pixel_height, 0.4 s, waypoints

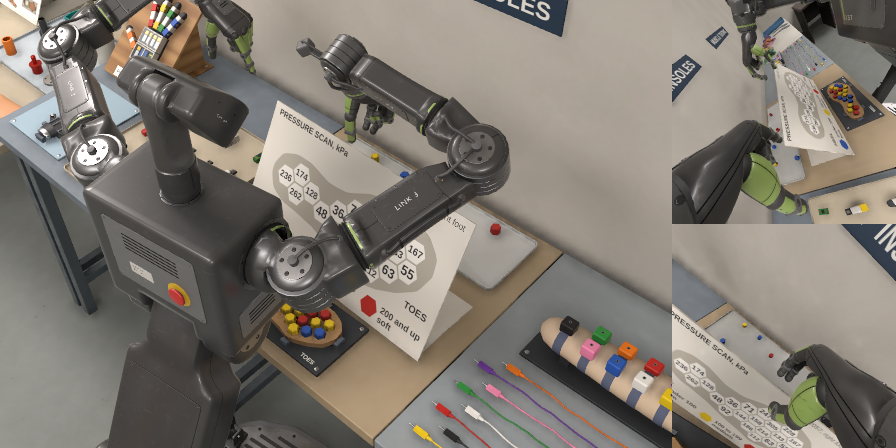R 7 1016 1242, -15 98 -11, 63 18 76, 38, tips 15 20 124, 23 73 125, 6 73 125, -10 40 66, -21 39 60. L -258 1007 1474, -1 100 -1, -83 0 55, 62, tips 15 6 124, 15 -99 126, 6 -44 74, -10 -40 66, -22 -39 60. Base. Camera 1373, -3 71 70, 100 4 0

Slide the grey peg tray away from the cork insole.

R362131355500500500501t500500500i500500500m500501500r500500499l500500500 L231060366500500500499t500500500i501500500m500500499l501500500 B499500500
